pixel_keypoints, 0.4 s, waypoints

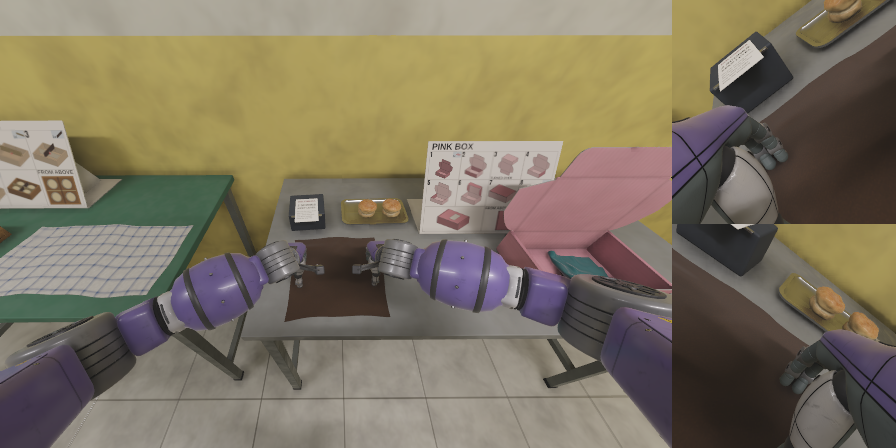R 107 133 669, 0 70 71, -3 -71 70, 70, tips 15 4 124, 21 89 125, 4 89 125, -12 90 122. L -103 137 665, 0 70 71, 3 71 -70, 70, tips 15 -4 124, 21 -89 125, 4 -89 125, -13 -90 122. Base. Head 0 45. Camera 581, 0 -71 -71

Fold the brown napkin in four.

R540530510537586514533551504t500501500i500500500m500500500r500500500 L459532509463589513465553503t500500500i500500500m500500500r500500500 B500500500
